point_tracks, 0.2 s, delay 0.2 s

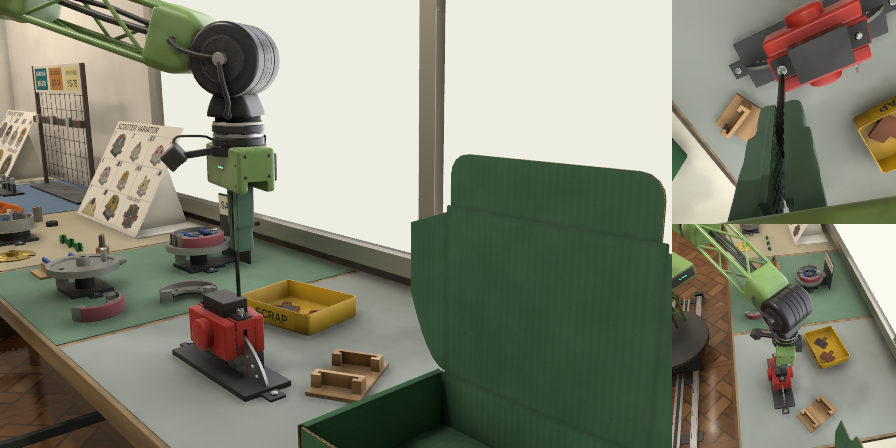R -120 38 890, 0 98 21, -50 -18 85, 4. Base. Camera 395, -2 -98 -21
0: (238.1, 159.4, 0.865)
1: (244.8, 255.0, 0.880)
2: (237.5, 250.9, 0.900)
base: (0.000, 0.000, 0.000)

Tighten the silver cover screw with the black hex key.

0: (235.6, 158.7, 0.869)
1: (245.8, 252.8, 0.889)
2: (232.5, 251.3, 0.897)
